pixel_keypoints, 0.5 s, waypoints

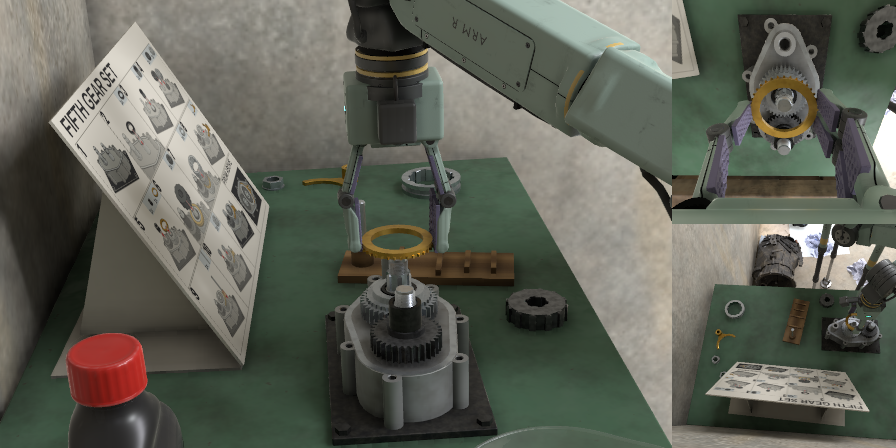R 56 6 961, 5 92 40, 100 -6 2, 64. Base. Camera 527, -5 -92 -39

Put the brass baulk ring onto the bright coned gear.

R555334501519522501599514501 B500500500
